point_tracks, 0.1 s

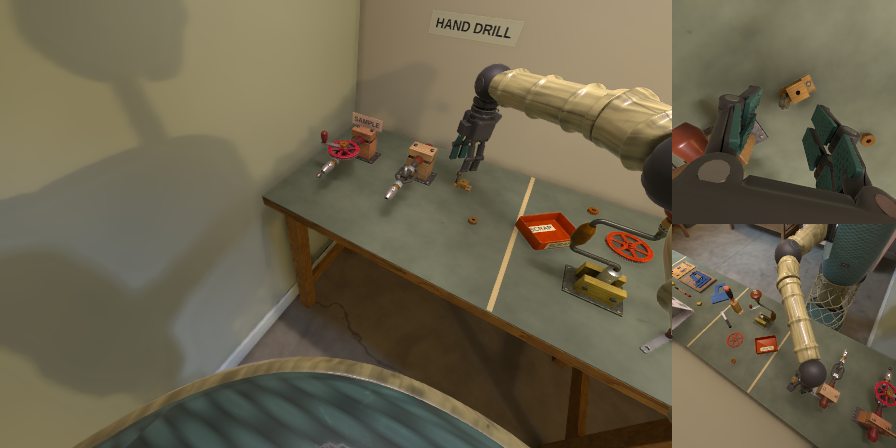R 401 -200 890, 0 68 73, 19 72 -67, 60. Base. Camera 1389, 0 -68 -73
0: (476.7, 123.1, 0.802)
1: (456.7, 152.1, 0.917)
2: (469.2, 166.5, 0.863)
base: (0.000, 0.000, 0.000)

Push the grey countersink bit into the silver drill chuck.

0: (476.1, 125.3, 0.807)
1: (457.9, 155.8, 0.914)
2: (466.9, 166.2, 0.875)
